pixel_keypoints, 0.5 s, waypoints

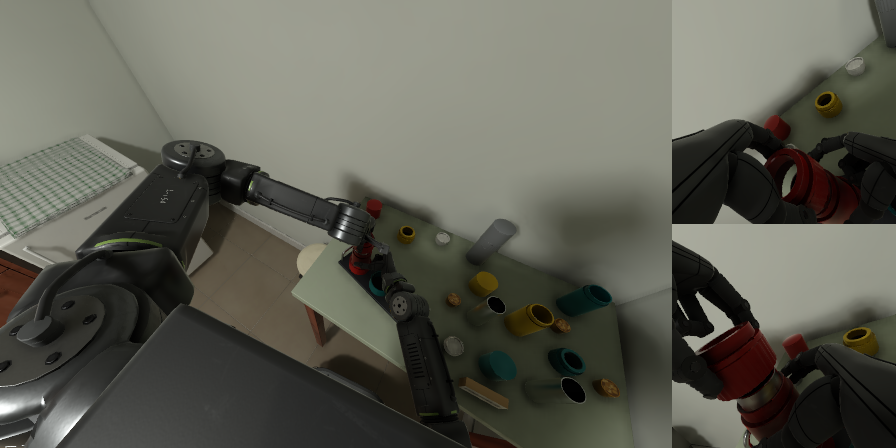R 86 90 675, -78 -20 60, 56 -65 51, 73, tips 13 -3 104, 20 81 105, 5 82 105, -8 34 55, -18 33 50. L 77 45 624, 0 62 79, -43 71 -56, 52, tips 15 -6 105, 20 -71 105, 5 -71 105, -9 -36 47, -18 -35 42. Base. Head 23 52. Camera 678, 0 -62 -78

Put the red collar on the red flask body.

R562560507519556515531530500t500510500i500490500m500490500l500500500 L532480500523534507530512494t500471495i499514498m500514497r500500500l500500500 B500500500
